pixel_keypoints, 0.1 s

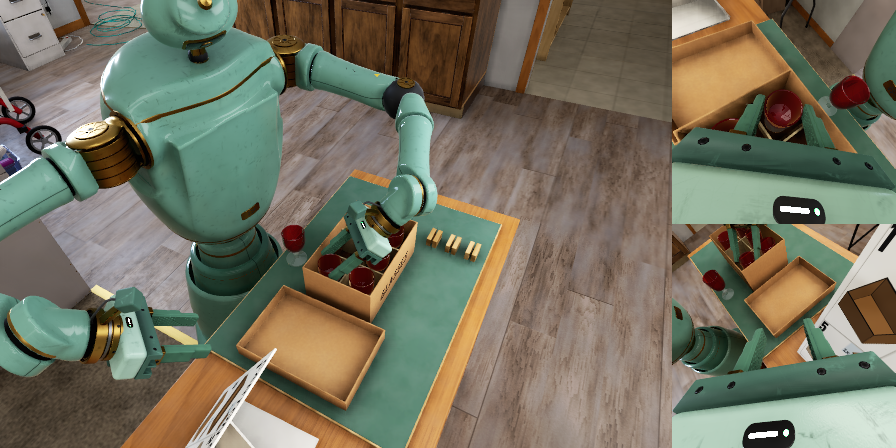R -214 168 659, 68 18 71, 50 59 -63, 53. L -8 77 867, -70 62 35, -25 -68 69, 52. Base. Camera 759, -4 -71 -70

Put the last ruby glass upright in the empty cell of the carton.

R277664500 L539502500490535504500581495 B500500500
